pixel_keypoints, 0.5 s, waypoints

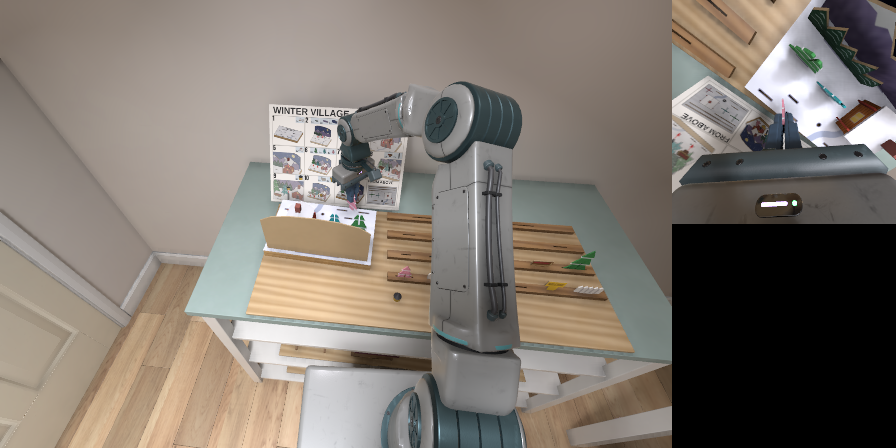R 47 -79 892, 0 64 77, -79 48 -40, 3. Base. Camera 1542, 0 -64 -77

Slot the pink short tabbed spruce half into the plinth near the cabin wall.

R463403519468449517466454518 B500500500
